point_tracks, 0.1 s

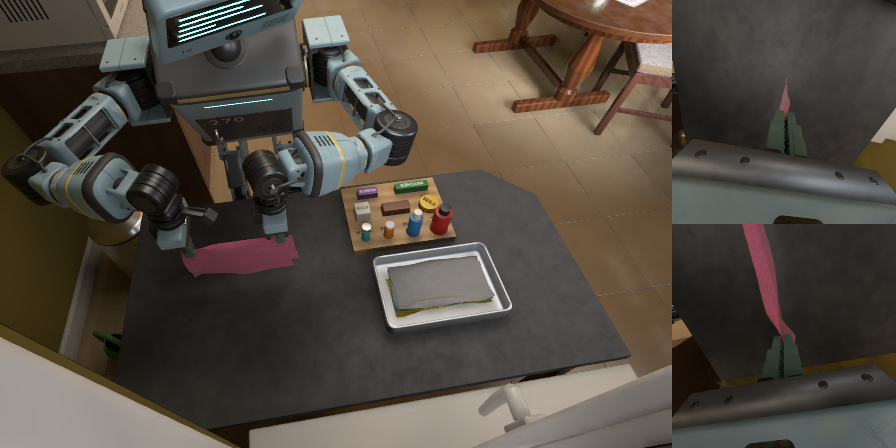R -331 60 872, 1 59 81, 18 80 -58, 3. L -129 29 891, 2 58 81, 18 80 -58, 3. Base. Camera 925, -1 -58 -81
0: (169.5, 217.9, 0.775)
1: (188.6, 245.4, 0.878)
2: (188.2, 253.8, 0.865)
10: (271.3, 202.9, 0.794)
11: (279.7, 239.5, 0.885)
12: (278.7, 231.5, 0.898)
base: (0.000, 0.000, 0.000)

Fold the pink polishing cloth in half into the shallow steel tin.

0: (169.6, 217.5, 0.775)
1: (188.7, 244.9, 0.879)
2: (188.3, 253.6, 0.865)
10: (271.4, 202.6, 0.794)
11: (279.8, 239.4, 0.885)
12: (278.8, 231.1, 0.898)
base: (0.002, 0.021, -0.002)
